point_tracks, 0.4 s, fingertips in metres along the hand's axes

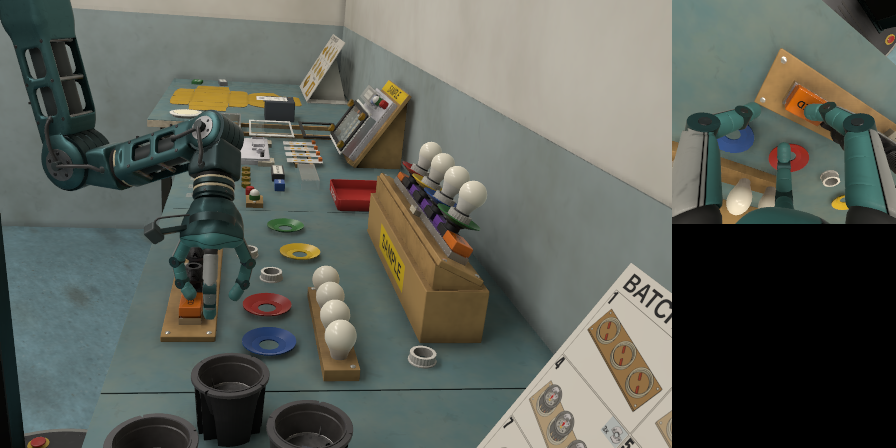R -189 111 1015, -8 93 35, -13 -36 93, 60, tips 0 -40 153, 31 18 152, -34 20 153. Base. Camera 1318, 7 -94 -34
0: (211.8, 222.0, 0.973)
1: (209.0, 308.4, 0.978)
2: (211.4, 284.2, 1.052)
3 thumb: (0.000, -0.040, 0.153)
4 index: (0.031, 0.018, 0.152)
5 middle: (-0.034, 0.020, 0.153)
base: (0.000, 0.000, 0.000)

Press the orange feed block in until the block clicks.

0: (220.4, 211.8, 0.962)
1: (218.4, 302.9, 0.956)
2: (220.6, 272.9, 1.051)
3 thumb: (0.000, -0.047, 0.153)
4 index: (0.044, 0.025, 0.154)
5 middle: (-0.041, 0.023, 0.153)
